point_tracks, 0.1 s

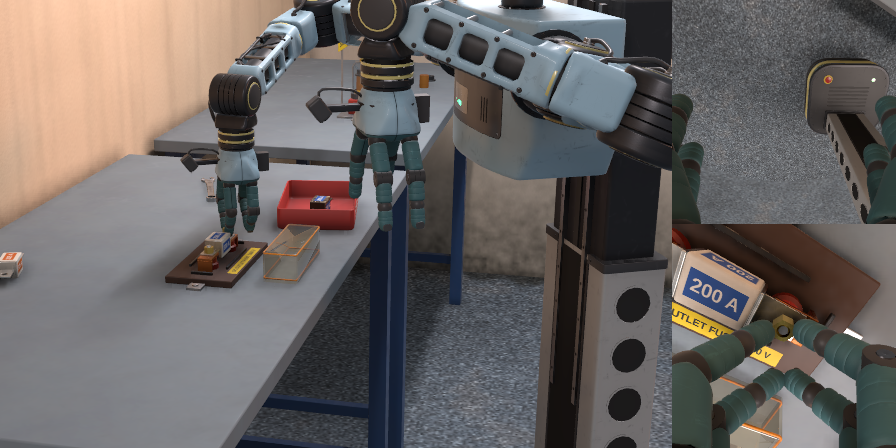R -164 2 1873, -1 95 30, -29 -29 91, 10, tips 18 -13 131, 19 13 130, -19 7 128, -19 -7 128. L 57 -26 1286, 0 95 30, -24 -29 93, 112, tips 19 66 131, 19 -66 131, -19 -66 131, -19 66 131. Base. Camera 1466, 0 -95 -30
0: (235.6, 154.2, 1.837)
1: (238.9, 226.6, 1.859)
2: (235.2, 221.4, 1.887)
3: (0.018, -0.013, 0.131)
4: (0.019, 0.013, 0.130)
5: (-0.019, 0.007, 0.128)
6: (-0.019, -0.007, 0.128)
10: (385.7, 97.5, 1.250)
11: (369.0, 185.9, 1.347)
12: (401.1, 217.1, 1.225)
13: (0.019, 0.066, 0.131)
14: (0.019, -0.066, 0.131)
15: (-0.019, -0.066, 0.131)
16: (-0.019, 0.066, 0.131)
base: (0.000, 0.000, 0.000)

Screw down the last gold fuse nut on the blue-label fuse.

0: (232.6, 153.1, 1.843)
1: (240.7, 225.1, 1.867)
2: (227.8, 220.4, 1.892)
3: (0.018, -0.015, 0.131)
4: (0.019, 0.015, 0.130)
5: (-0.019, 0.009, 0.128)
6: (-0.019, -0.009, 0.128)
10: (385.5, 97.6, 1.250)
11: (368.8, 186.0, 1.347)
12: (400.9, 217.1, 1.225)
